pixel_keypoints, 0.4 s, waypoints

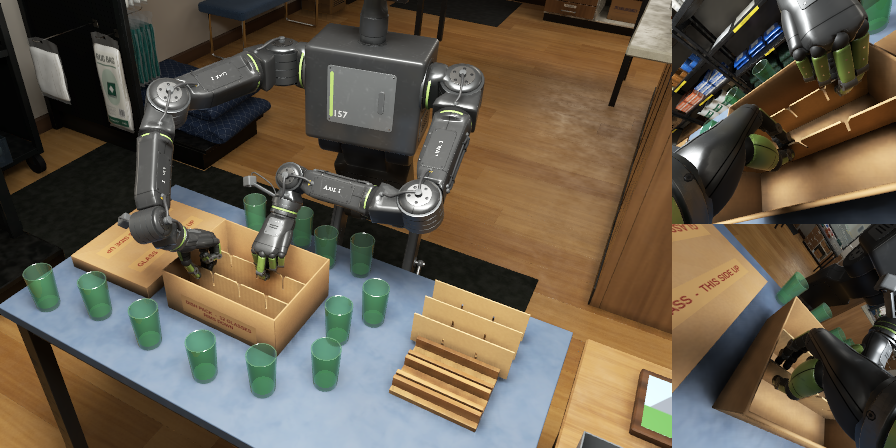R -304 103 1357, 10 82 56, 48 -54 69, 16, tips 15 32 124, 24 62 126, 6 62 125, -10 40 66, -22 39 60. L -161 108 1362, -8 81 58, 37 -51 77, 2, tips 15 -36 125, 24 -52 126, 6 -54 125, -10 -43 56, -22 -41 51. Base. Camera 981, 3 -80 -60

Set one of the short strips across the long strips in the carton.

R353502500360574498372558502t500500501i500500500m500500500r500500499l500500500 L429505500432564502426574498t500501499i500490501m500497500r500501502l501501501 B500500500
